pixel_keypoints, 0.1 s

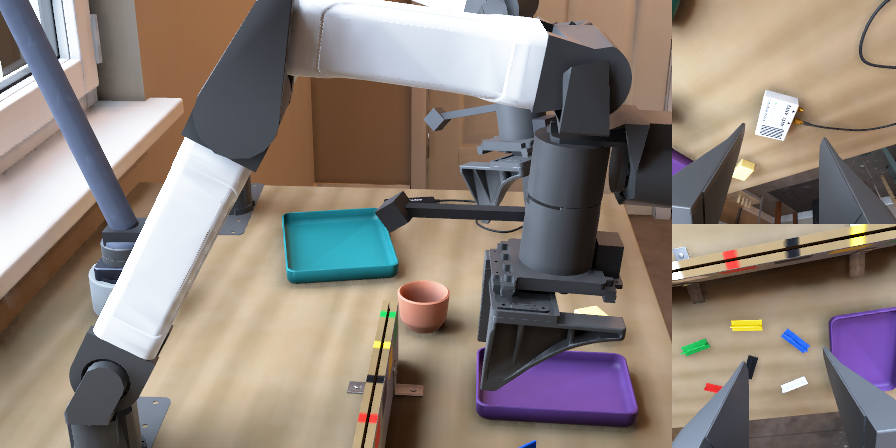R 127 108 805, -4 92 39, 10 -39 92, 75. L 213 -22 1195, 17 96 22, 80 -27 54, 75. Camera 538, -3 -92 -40

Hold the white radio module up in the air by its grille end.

L660342498699469495644499498
